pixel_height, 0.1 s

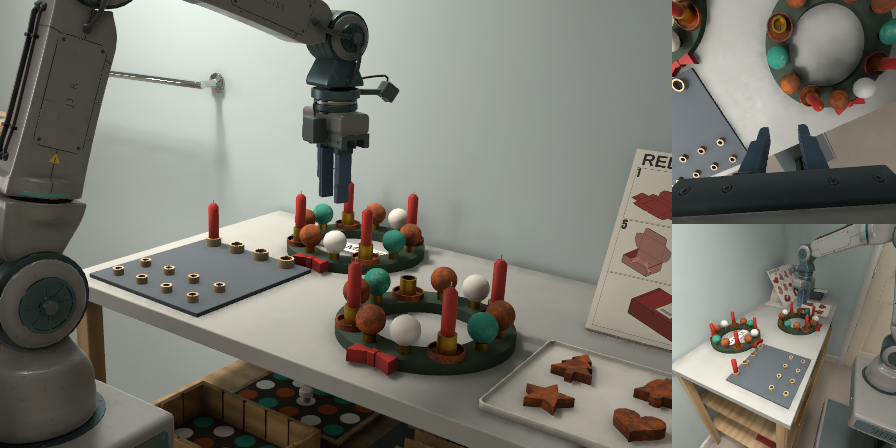R 6 283 1144, 1 100 0, 53 0 -85, 32. Base. Camera 491, 1 28 96, 100 -3 0

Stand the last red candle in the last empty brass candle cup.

R311181211500498500500
